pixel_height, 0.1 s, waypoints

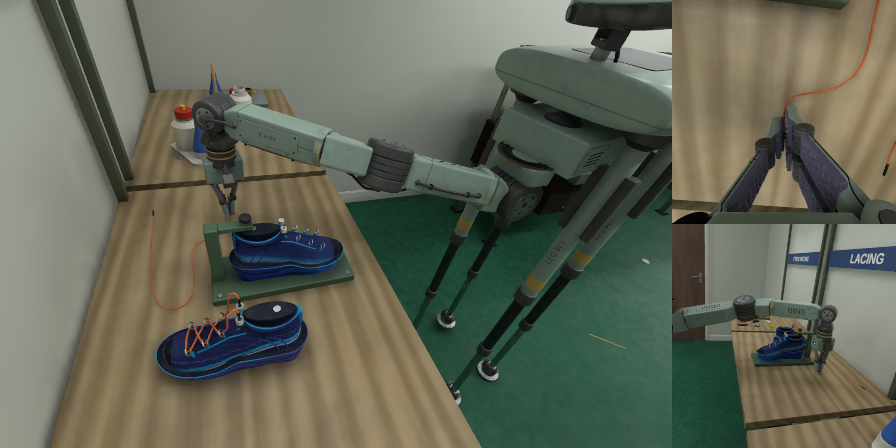R -221 518 655, 0 100 0, -91 0 -40, 2. Base. Camera 577, 6 64 77, 100 -10 0

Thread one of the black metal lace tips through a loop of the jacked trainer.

R228208058500500499498 B500500500
